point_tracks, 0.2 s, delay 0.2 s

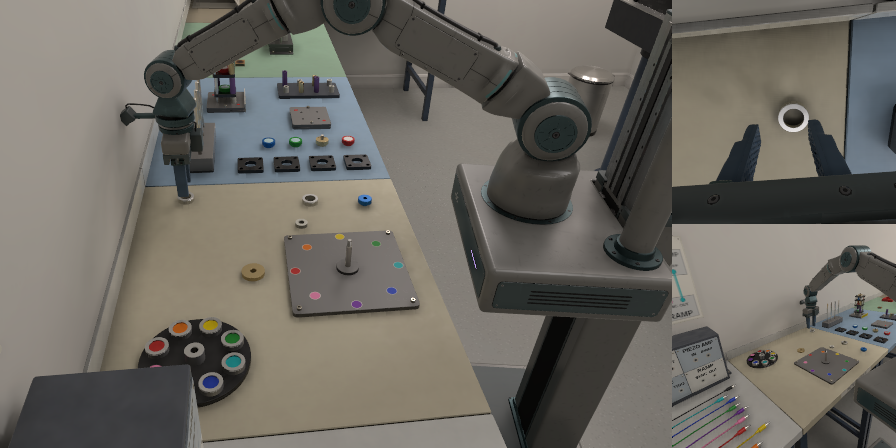R -303 -81 1109, -4 82 58, -14 -58 80, 44. Base. Camera 1490, 5 -81 -58
0: (175.7, 127.3, 1.040)
1: (181.7, 191.0, 1.083)
2: (184.2, 174.4, 1.135)
base: (0.000, 0.000, 0.000)

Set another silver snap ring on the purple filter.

0: (176.0, 127.8, 1.050)
1: (181.9, 190.8, 1.094)
2: (184.3, 174.3, 1.145)
